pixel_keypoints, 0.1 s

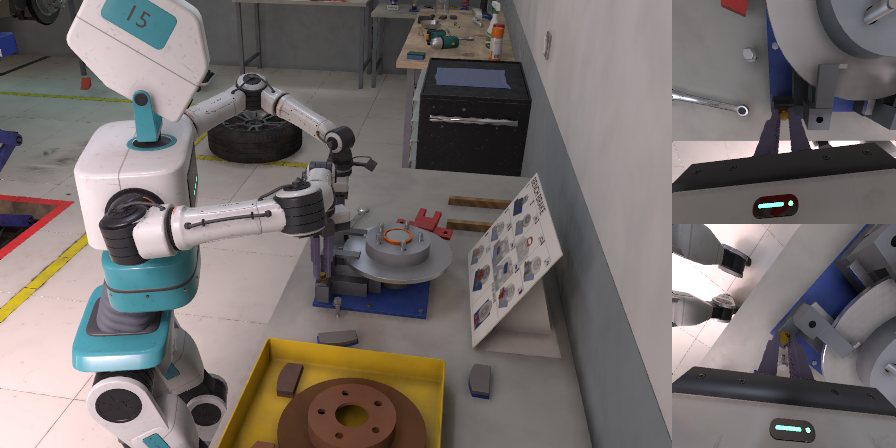R -34 118 1540, 0 89 46, 93 -17 33, 16. L 11 10 1746, 0 88 47, -5 47 -88, 16. Base. Camera 909, 0 -88 -47

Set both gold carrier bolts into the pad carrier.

R485507501481570505489571496 L503446500500506505505502496 B500500500
